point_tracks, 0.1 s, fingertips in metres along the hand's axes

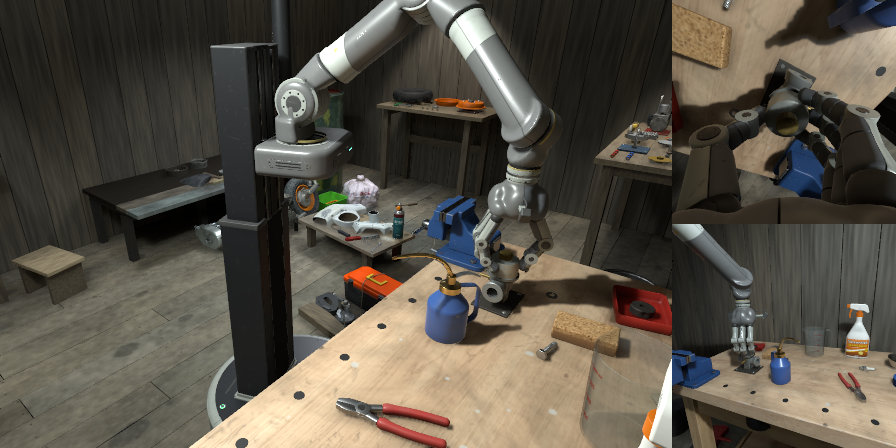R 360 74 957, -1 91 41, -96 -12 25, 51, tips 0 -34 175, 30 26 176, 0 41 178, -30 27 177. Camera 558, 1 -91 -41
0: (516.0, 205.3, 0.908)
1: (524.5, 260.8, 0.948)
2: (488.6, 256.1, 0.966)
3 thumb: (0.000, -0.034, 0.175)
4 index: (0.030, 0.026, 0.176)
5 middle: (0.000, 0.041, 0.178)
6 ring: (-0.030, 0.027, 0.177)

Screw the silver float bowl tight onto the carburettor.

0: (515.7, 205.6, 0.907)
1: (520.0, 262.7, 0.941)
2: (492.7, 254.8, 0.971)
3 thumb: (0.000, -0.008, 0.167)
4 index: (0.030, 0.019, 0.174)
5 middle: (0.000, 0.017, 0.174)
6 ring: (-0.030, 0.018, 0.175)
